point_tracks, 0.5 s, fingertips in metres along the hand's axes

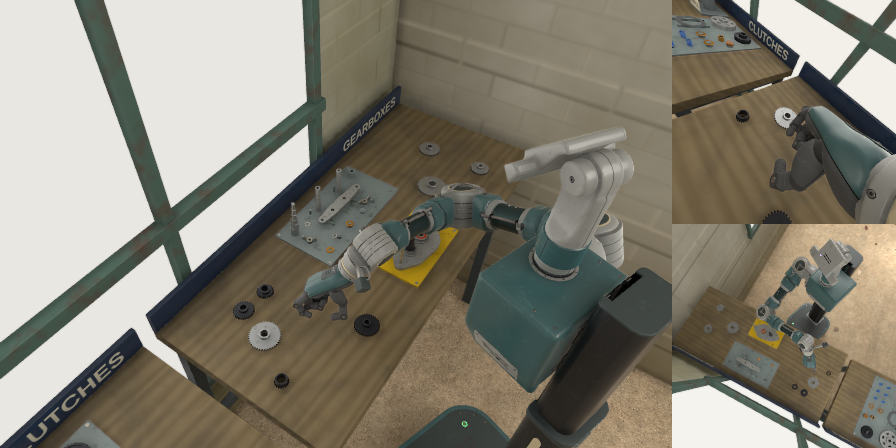R -32 212 1167, -4 86 50, -99 -8 7, 24, tips 16 20 106, 16 74 108, 6 44 74, -10 41 66, -21 39 59. Base. Camera 1091, 0 -68 -73
0: (321.8, 274.4, 1.106)
1: (330.4, 319.4, 1.165)
2: (310.5, 317.5, 1.168)
3 thumb: (0.016, 0.020, 0.106)
4 index: (0.016, 0.074, 0.108)
5 middle: (0.006, 0.044, 0.074)
6 ring: (-0.010, 0.041, 0.066)
7 little: (-0.021, 0.039, 0.059)
base: (0.000, 0.000, 0.000)

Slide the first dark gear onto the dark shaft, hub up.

0: (284.3, 319.9, 1.083)
1: (295.5, 365.0, 1.137)
2: (275.0, 363.4, 1.140)
4 index: (0.016, 0.075, 0.108)
6 ring: (-0.010, 0.041, 0.065)
7 little: (-0.021, 0.039, 0.060)
